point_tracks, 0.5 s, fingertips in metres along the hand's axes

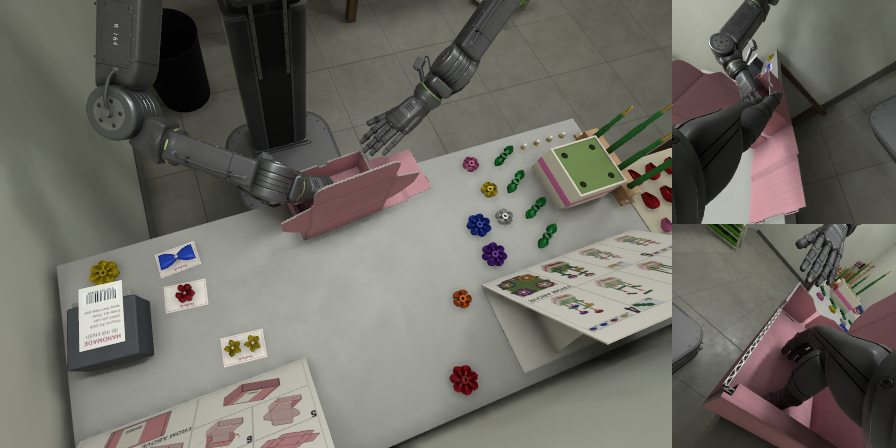R -42 -57 872, -6 37 93, 92 -34 20, 62, tips 13 0 104, 17 76 105, 3 75 105, -11 77 102, -23 77 91. L 128 -209 900, -16 44 88, 81 -45 37, 24, tips 47 -87 63, 23 -120 81, 4 -126 89, -15 -121 82, -34 -104 70. Base. Camera 1584, 7 -37 -93
0: (317.8, 172.7, 0.761)
1: (300.0, 204.3, 0.864)
2: (333.1, 192.7, 0.880)
3 thumb: (0.013, 0.000, 0.104)
4 index: (0.017, 0.076, 0.105)
5 middle: (0.003, 0.075, 0.105)
6 ring: (-0.011, 0.077, 0.102)
7 little: (-0.023, 0.077, 0.091)
10: (404.9, 98.7, 0.794)
11: (395.6, 132.3, 0.908)
12: (381.8, 139.0, 0.892)
13 thumb: (0.047, -0.087, 0.063)
14 index: (0.023, -0.120, 0.081)
15 middle: (0.004, -0.126, 0.089)
16 ring: (-0.015, -0.121, 0.082)
17 little: (-0.034, -0.104, 0.070)
base: (0.000, 0.000, 0.000)

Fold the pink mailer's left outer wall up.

0: (316.7, 175.1, 0.769)
1: (299.9, 205.5, 0.873)
2: (331.6, 194.2, 0.888)
3 thumb: (0.012, 0.003, 0.105)
4 index: (0.018, 0.075, 0.105)
5 middle: (0.003, 0.076, 0.105)
7 little: (-0.023, 0.078, 0.091)
10: (408.4, 85.2, 0.837)
11: (394.4, 121.9, 0.947)
12: (385.5, 130.0, 0.922)
14 index: (0.023, -0.121, 0.081)
15 middle: (0.004, -0.129, 0.086)
16 ring: (-0.014, -0.121, 0.082)
17 little: (-0.033, -0.104, 0.071)
